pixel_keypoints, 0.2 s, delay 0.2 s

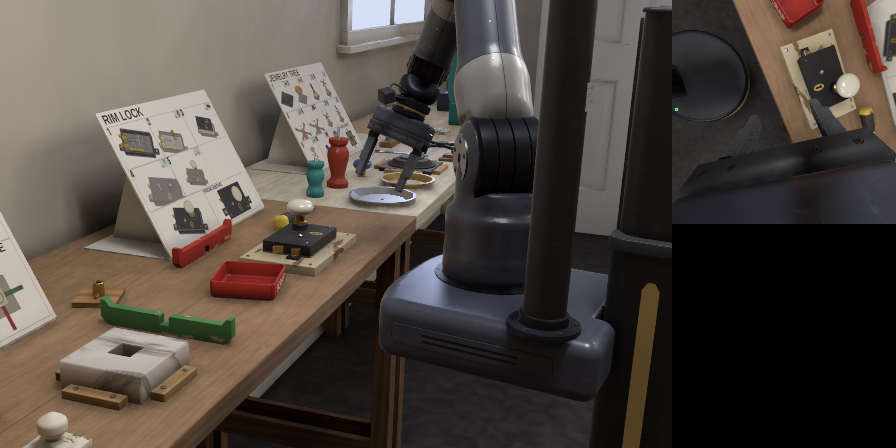R 82 -87 1579, -40 91 8, -85 -40 33, 72. Base. Camera 1266, 2 -96 -27

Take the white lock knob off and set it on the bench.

R569365506535454502514415523
